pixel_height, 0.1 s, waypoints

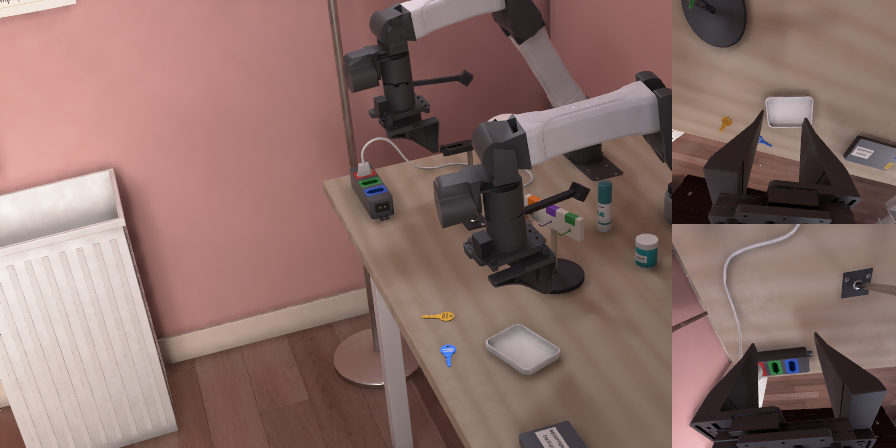R 74 837 1748, 4 100 4, 29 3 -96, 75. L 200 844 1240, 5 99 9, 33 7 -94, 51. Camera 964, -6 50 87, 99 13 0

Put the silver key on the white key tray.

L525260122507493500491
